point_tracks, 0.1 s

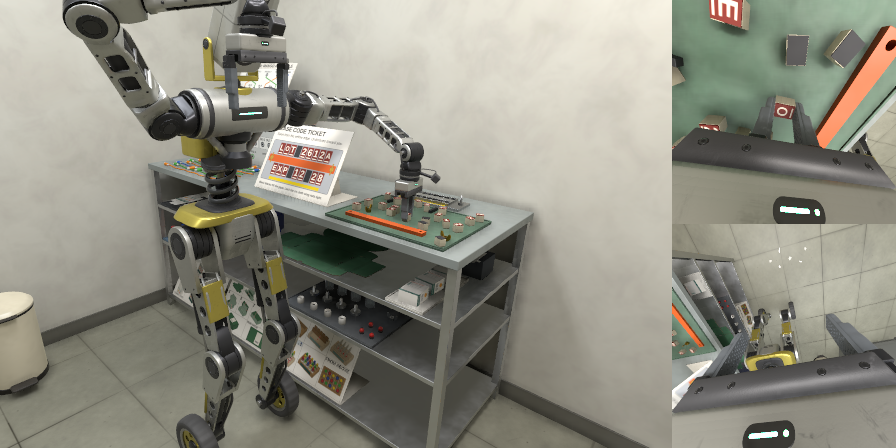R -153 -242 846, -2 94 34, -66 24 -71, 110. L 238 -33 1431, -2 94 33, -59 26 -77, 25. Base. Camera 1326, 2 -94 -34
0: (255.6, 35.1, 0.806)
1: (282.6, 99.9, 0.893)
2: (230.7, 102.2, 0.800)
10: (408.7, 178.3, 1.391)
11: (402.9, 214.9, 1.413)
12: (409.0, 211.7, 1.448)
base: (0.000, 0.000, 0.000)

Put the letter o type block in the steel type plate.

0: (255.6, 35.2, 0.806)
1: (282.6, 99.9, 0.893)
2: (230.7, 102.2, 0.800)
10: (408.8, 176.5, 1.389)
11: (403.8, 212.8, 1.415)
12: (408.5, 210.4, 1.442)
base: (0.000, 0.000, -0.001)
